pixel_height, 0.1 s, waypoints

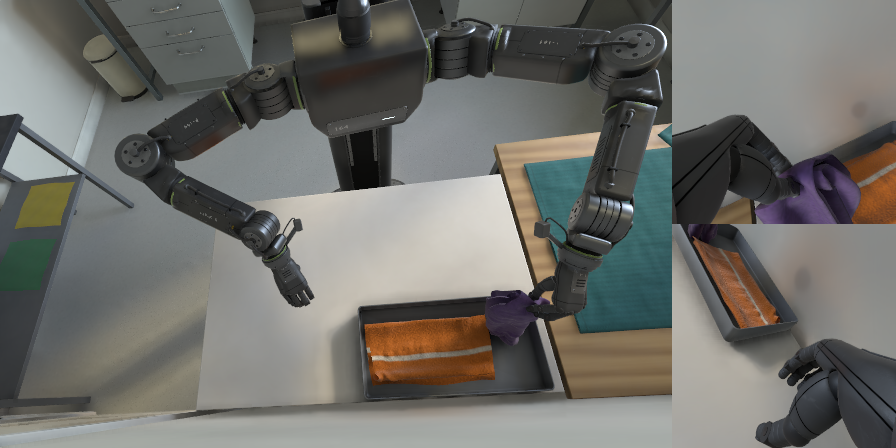R -195 835 225, 0 100 0, 49 0 -87, 50, tips 12 8 105, 18 70 105, 4 71 105, -11 71 103, -23 73 92. L 278 713 138, -42 90 -10, -5 9 99, 2, tips 9 -27 106, 14 -42 105, 3 -43 107, -11 -39 103, -23 -40 92. Base. Camera 959, -12 90 42, 99 13 0

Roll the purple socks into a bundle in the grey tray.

R302286123500499500500t500499500i500500500m500500500r500500500l500500499 L528334189502500500498t506475491i502512495m501508496r500500499l500499500 B501500500
